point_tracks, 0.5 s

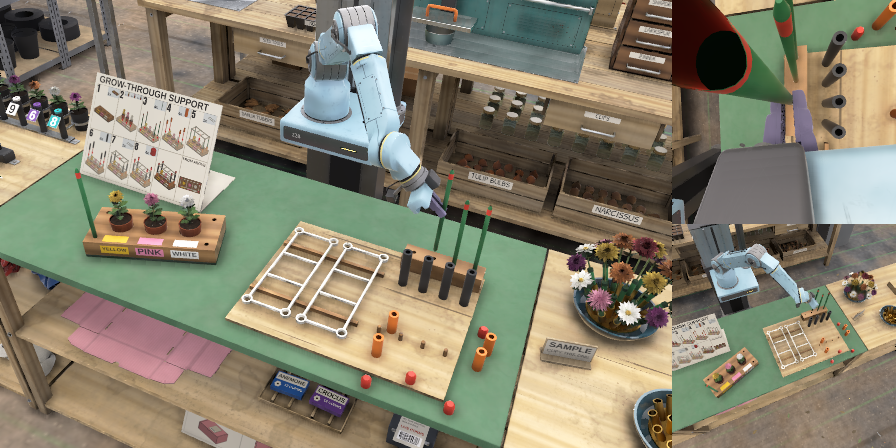R 249 -36 1439, 67 68 31, -26 60 -76, 9. Base. Camera 1064, 5 -78 -63
0: (408.4, 171.7, 1.402)
1: (441.1, 204.1, 1.450)
2: (439.5, 211.2, 1.427)
base: (0.000, 0.000, 0.000)

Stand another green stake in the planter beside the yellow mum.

0: (399.6, 169.3, 1.403)
1: (432.3, 202.9, 1.447)
2: (431.1, 207.8, 1.431)
